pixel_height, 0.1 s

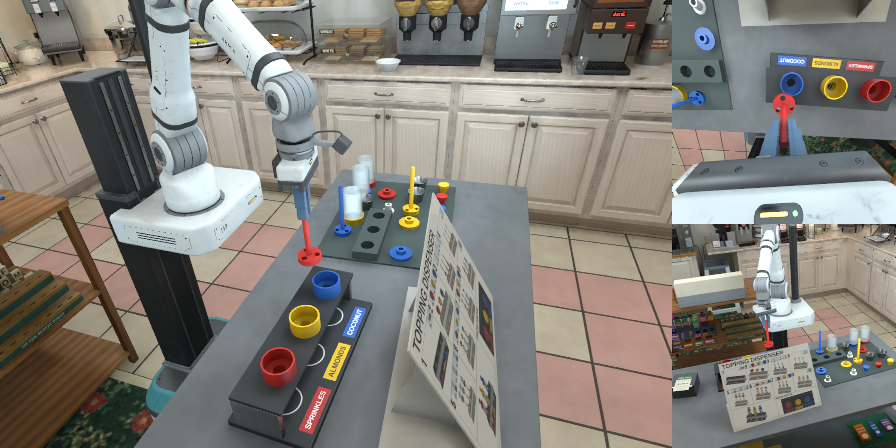R -87 418 704, 0 100 2, -20 2 -98, 11. Base. Camera 690, -3 54 84, 100 6 0

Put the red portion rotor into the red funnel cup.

R296221279499500500496 B500500500
